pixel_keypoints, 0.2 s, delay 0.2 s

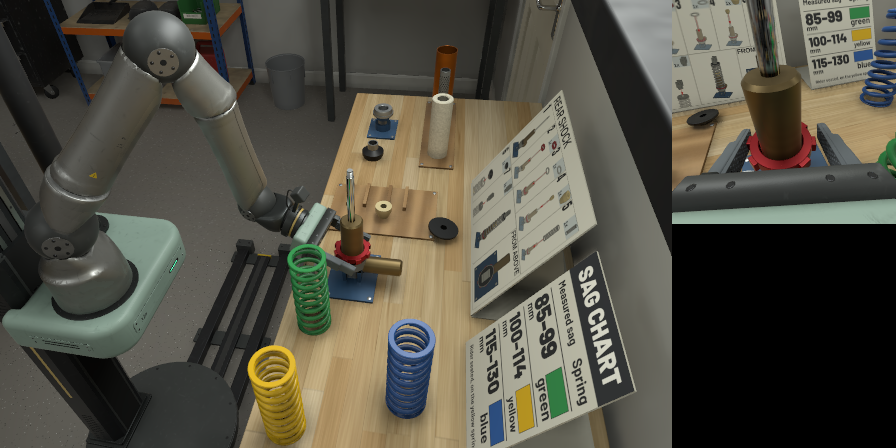R 41 57 1001, 89 45 -5, -36 64 -67, 81. Camera 800, -4 -73 -68

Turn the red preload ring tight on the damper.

R464497507525514504508562509
